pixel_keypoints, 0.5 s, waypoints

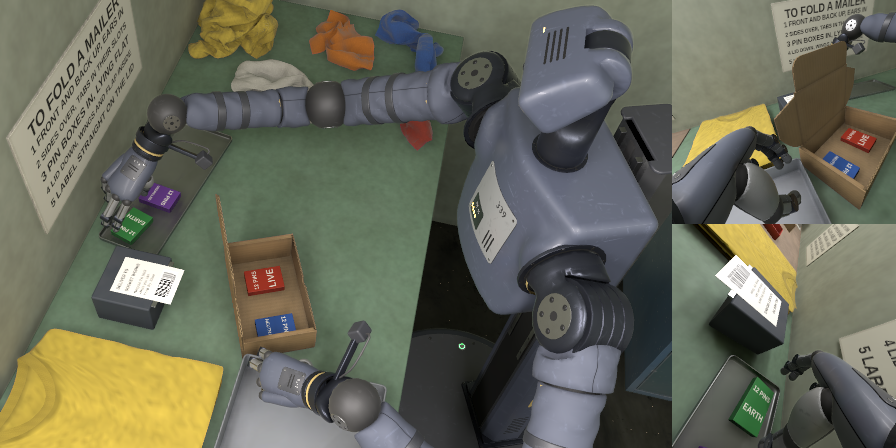R -407 -32 1450, -32 45 83, -48 68 -55, 83, tips 15 -2 125, 24 95 126, 6 96 125, -10 40 66, -22 39 60. L -87 235 1224, -9 14 99, 95 30 5, 35, tips 15 -22 124, 24 -72 125, 7 -72 126, -10 -40 66, -21 -40 59. Base. Camera 1246, 7 -59 -80

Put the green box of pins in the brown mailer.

R305448531315468527284516531t500503500i500499500m500498500r499500500l500500500 L449716500464717500430702500t500500500i499500501m499500501r500500500l500500500 B500500500
